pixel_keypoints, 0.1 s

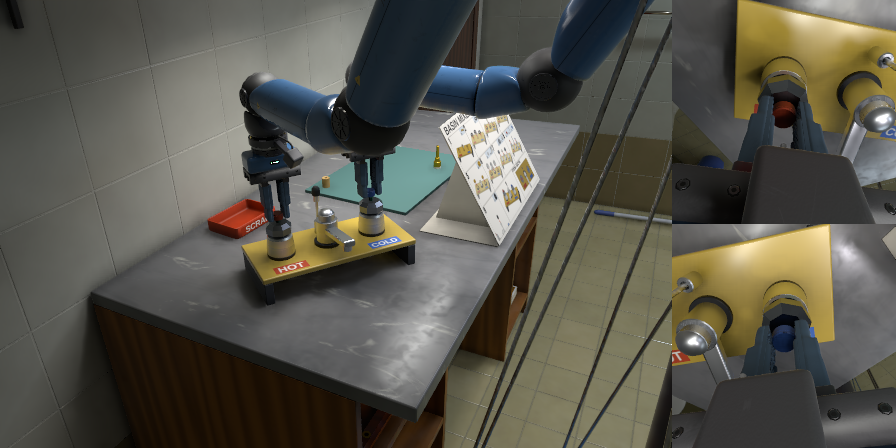R 67 -70 1126, 6 89 45, 91 -23 34, 21. L -112 -23 1061, 6 89 45, 92 -23 33, 21. Base. Camera 601, -5 -89 -45

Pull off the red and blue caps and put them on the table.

R531353494528441498537438492 L433381493445470491435473497 B500500500
